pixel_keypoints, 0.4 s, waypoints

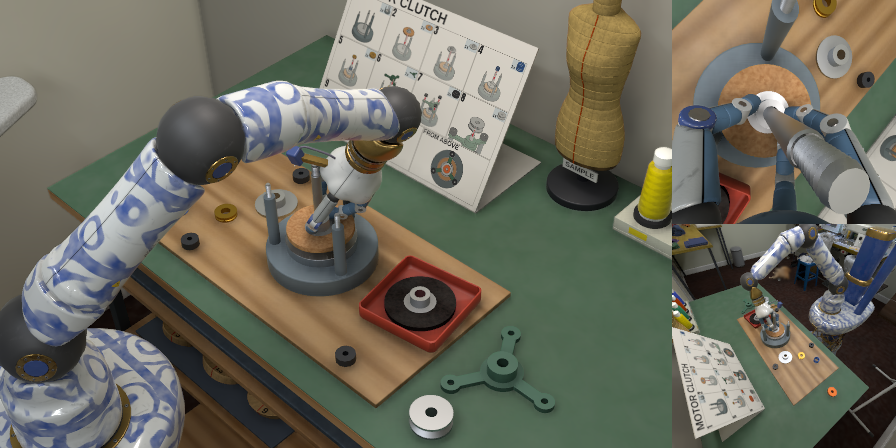R -17 -18 1519, -37 51 78, 49 -60 63, 17, tips 0 -35 146, 6 4 145, -5 4 143. Base. Camera 1872, -5 -75 -66

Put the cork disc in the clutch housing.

R518427506485497508492484502t500512496i498495498m503492497 B500500500
